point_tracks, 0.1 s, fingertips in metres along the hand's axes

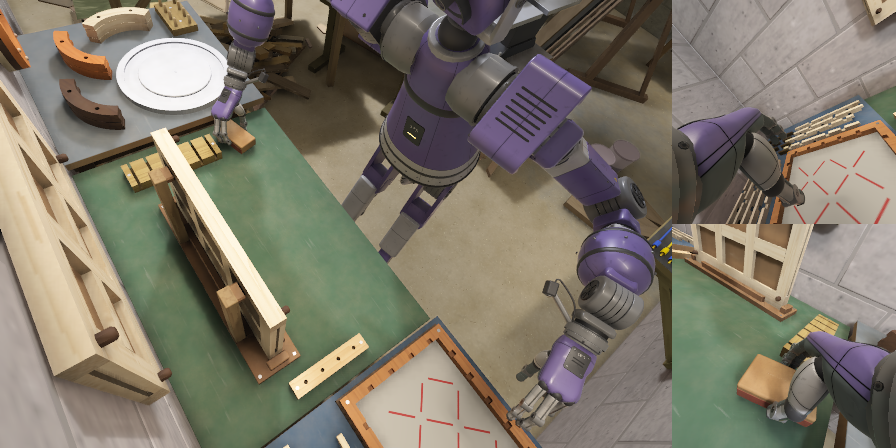R -310 -274 1155, 4 65 76, -60 62 -50, 55, tips 16 10 124, 24 80 125, 7 80 125, -10 43 55. L 329 306 671, -36 71 61, 46 -43 77, 80, tips 15 0 124, 24 -94 125, 6 -95 125, -10 -40 66. Base. Camera 927, 15 -50 -85
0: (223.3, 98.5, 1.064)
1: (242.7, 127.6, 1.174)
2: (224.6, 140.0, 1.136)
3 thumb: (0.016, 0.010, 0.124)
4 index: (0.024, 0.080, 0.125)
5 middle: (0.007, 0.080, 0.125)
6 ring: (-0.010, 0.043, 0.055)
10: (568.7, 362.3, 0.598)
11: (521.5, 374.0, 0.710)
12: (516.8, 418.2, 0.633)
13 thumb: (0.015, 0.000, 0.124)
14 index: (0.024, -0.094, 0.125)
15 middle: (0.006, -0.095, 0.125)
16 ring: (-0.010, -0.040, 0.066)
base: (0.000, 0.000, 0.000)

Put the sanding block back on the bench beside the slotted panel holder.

0: (223.5, 100.5, 1.070)
1: (241.1, 130.4, 1.176)
2: (226.9, 140.4, 1.146)
3 thumb: (0.019, 0.059, 0.108)
4 index: (0.022, 0.055, 0.120)
5 middle: (0.005, 0.055, 0.117)
6 ring: (-0.010, 0.044, 0.055)
10: (568.8, 362.3, 0.598)
11: (521.6, 373.8, 0.710)
12: (516.9, 418.3, 0.632)
13 thumb: (0.015, 0.001, 0.124)
16 ring: (-0.010, -0.040, 0.065)
